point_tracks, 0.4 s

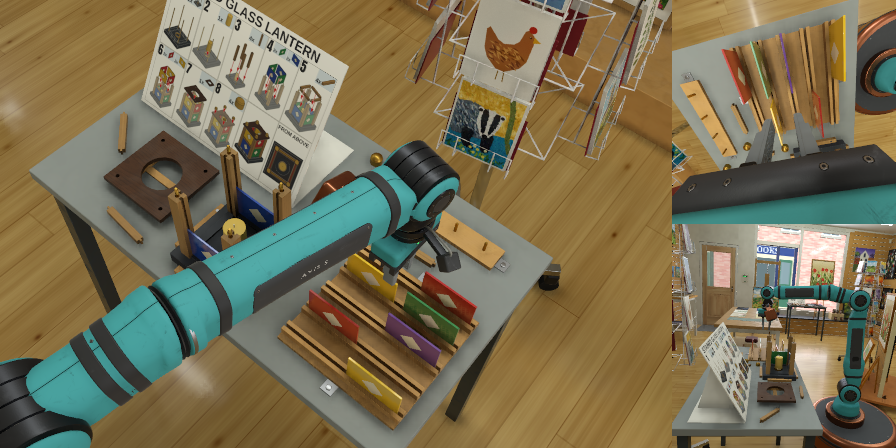R 96 69 1161, -5 56 83, -64 62 -46, 28. Camera 1172, 4 -56 -83
0: (407.0, 224.5, 1.061)
1: (406.1, 257.8, 1.172)
2: (387.4, 278.0, 1.149)

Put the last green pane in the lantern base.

0: (450.1, 262.1, 1.109)
1: (446.0, 290.9, 1.219)
2: (428.8, 310.9, 1.197)
